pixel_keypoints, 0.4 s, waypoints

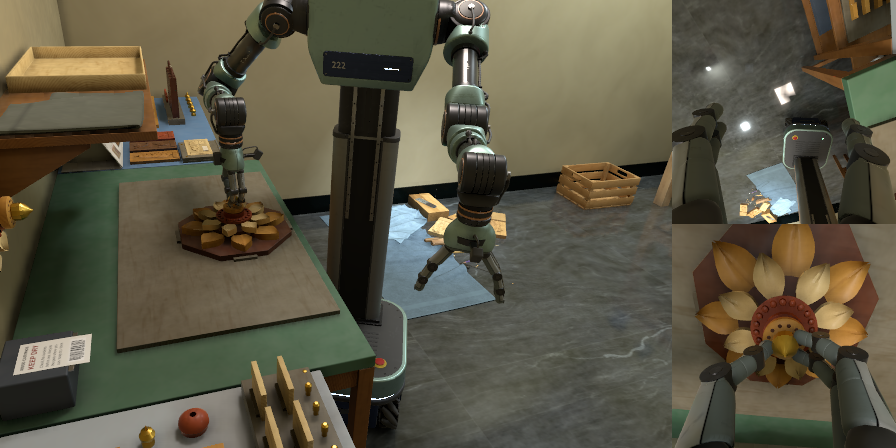R -275 -68 1398, -7 88 46, 50 43 -75, 19, tips 0 -19 146, 12 18 146, -12 16 146. L 234 122 996, -5 88 47, -99 -10 9, 126, tips 0 75 145, 12 -74 147, -12 -74 147. Base. Camera 720, 5 -88 -47

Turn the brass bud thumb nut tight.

R396397500400458496395463503t500519492i500488496m500490496 L632512500583588500661601500 B500500500
